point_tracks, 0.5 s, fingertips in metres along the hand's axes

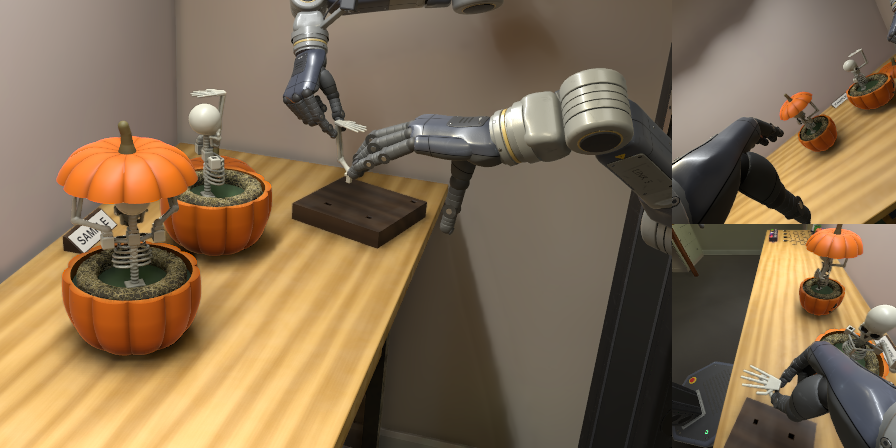R -2 -164 1591, 48 85 23, -56 49 -67, 3, tips 16 34 125, 16 57 126, 7 45 63, -10 43 56, -22 42 51. L 80 -34 1064, -45 72 52, 81 58 -11, 96, tips 15 12 123, 21 -106 124, 4 -106 125, -13 -107 122, -28 -104 102. Base. Camera 737, 6 -90 -43
0: (299.3, 64.7, 1.564)
1: (337.4, 124.1, 1.599)
2: (330.0, 129.7, 1.584)
3 thumb: (0.016, 0.034, 0.125)
4 index: (0.016, 0.057, 0.126)
5 middle: (0.007, 0.045, 0.063)
6 ring: (-0.010, 0.043, 0.056)
7 little: (-0.022, 0.042, 0.051)
10: (460.4, 110.4, 1.002)
11: (446.9, 222.4, 1.058)
12: (364.3, 163.5, 1.071)
13 thumb: (0.015, 0.012, 0.123)
14 index: (0.021, -0.106, 0.124)
15 middle: (0.004, -0.106, 0.125)
16 ring: (-0.013, -0.107, 0.122)
17 little: (-0.028, -0.104, 0.102)
base: (0.000, 0.000, 0.000)

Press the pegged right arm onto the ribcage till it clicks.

0: (290.4, 55.0, 1.561)
1: (322.7, 119.6, 1.574)
2: (312.9, 123.5, 1.565)
3 thumb: (0.017, 0.043, 0.122)
4 index: (0.017, 0.048, 0.123)
6 ring: (-0.010, 0.042, 0.056)
10: (460.4, 110.5, 1.001)
11: (446.9, 222.5, 1.058)
12: (364.3, 163.6, 1.070)
